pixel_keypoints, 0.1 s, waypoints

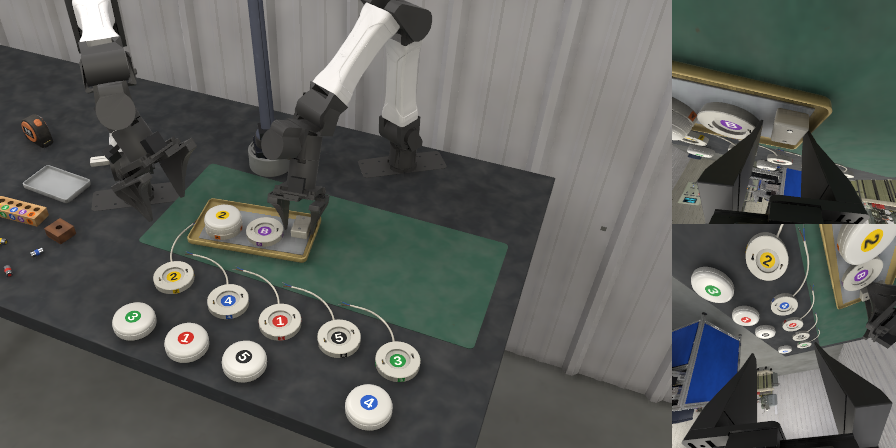R -300 -36 1173, 50 82 28, 55 -55 63, 75. L -74 5 1378, -15 97 22, 97 18 -14, 53. Camera 944, 0 -75 -67

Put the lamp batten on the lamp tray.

R288380499308490500347447500 L471414498481505497444494498
